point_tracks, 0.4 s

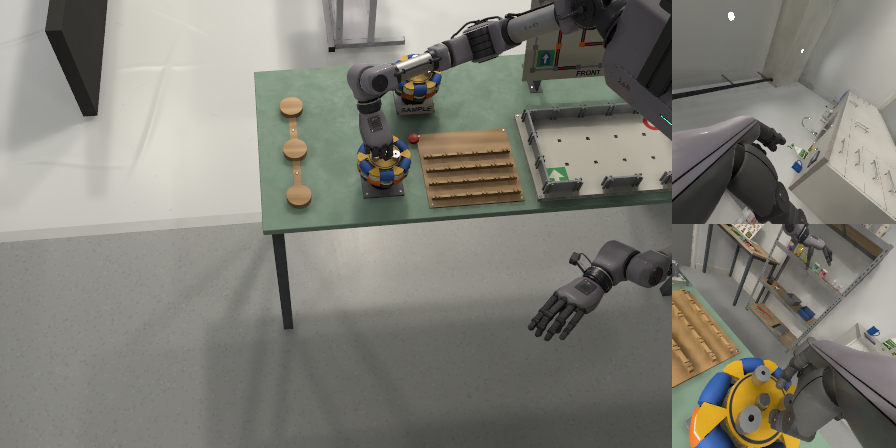R 122 -198 1984, -1 51 86, 37 80 -47, 14, tips 14 26 124, 22 67 126, 5 43 72, -11 40 64, -27 38 57. L 461 227 1572, -45 86 24, 63 12 77, 96, tips 15 12 123, 26 -105 124, 5 -106 125, -16 -106 122, -40 -102 103. Base. Camera 2556, 1 -51 -86
0: (382.3, 123.7, 1.881)
1: (377.0, 146.4, 1.992)
2: (381.9, 155.8, 1.976)
3: (0.014, 0.026, 0.124)
4: (0.022, 0.067, 0.126)
5: (0.005, 0.043, 0.072)
6: (-0.011, 0.040, 0.064)
7: (-0.027, 0.038, 0.057)
10: (575.9, 281.0, 1.543)
11: (557.1, 327.5, 1.616)
12: (535.7, 327.2, 1.527)
13: (0.015, 0.012, 0.123)
14: (0.026, -0.105, 0.124)
15: (0.005, -0.106, 0.125)
16: (-0.016, -0.106, 0.122)
17: (-0.040, -0.102, 0.103)
base: (0.000, 0.000, 0.000)

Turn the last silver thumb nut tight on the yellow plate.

0: (375.2, 123.2, 1.880)
1: (370.3, 145.8, 1.992)
2: (375.3, 155.5, 1.975)
3: (0.015, 0.026, 0.124)
5: (0.005, 0.044, 0.074)
6: (-0.011, 0.040, 0.066)
7: (-0.027, 0.038, 0.059)
10: (575.7, 280.9, 1.543)
11: (556.9, 327.5, 1.616)
12: (535.5, 327.2, 1.527)
